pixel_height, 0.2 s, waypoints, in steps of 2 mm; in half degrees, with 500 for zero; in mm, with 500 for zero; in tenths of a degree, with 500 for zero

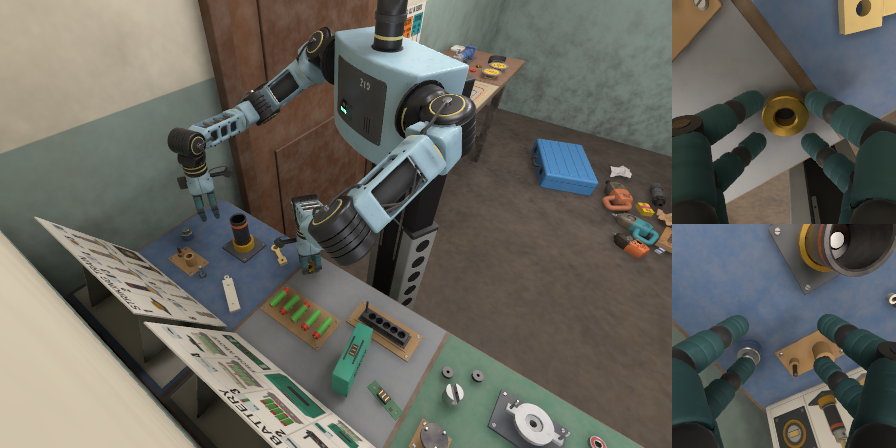R -362 670 758, 1 100 0, 38 0 -92, 48, tips 18 -33 131, 19 32 131, -19 32 131, -19 -32 131. L -63 787 651, 1 100 0, -25 0 97, 28, tips 19 22 131, 19 -22 131, -19 -22 131, -19 22 131. Base. Camera 1675, 1 69 72, 100 -2 0

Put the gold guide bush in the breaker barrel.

R191211489500485501494t500503500i500497500m500497500r500503500 L308265439500501500488t500491500i500508500m500508500r500492500 B500500500
